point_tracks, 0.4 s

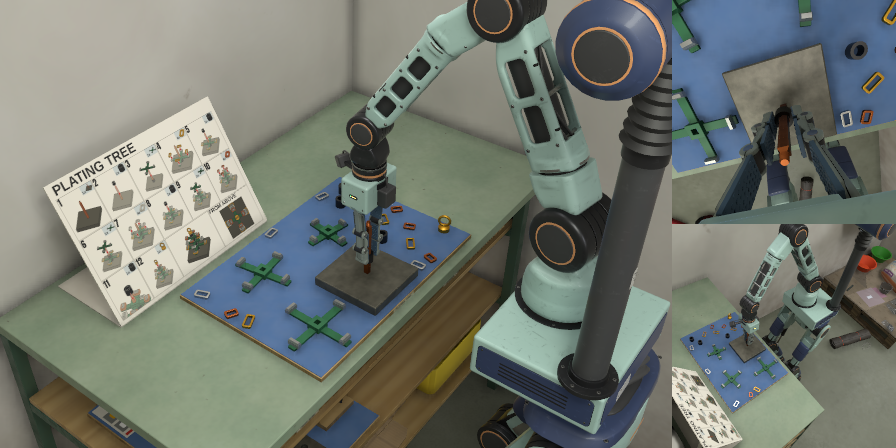R 62 49 1665, 1 79 61, 62 -48 62, 23. Base. Camera 1156, 0 -79 -61
0: (367.8, 198.3, 1.592)
1: (360.1, 253.4, 1.652)
2: (373.2, 242.4, 1.679)
base: (0.000, 0.000, 0.000)

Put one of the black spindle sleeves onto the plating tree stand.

0: (367.5, 211.5, 1.610)
1: (360.7, 264.7, 1.673)
2: (371.9, 255.1, 1.696)
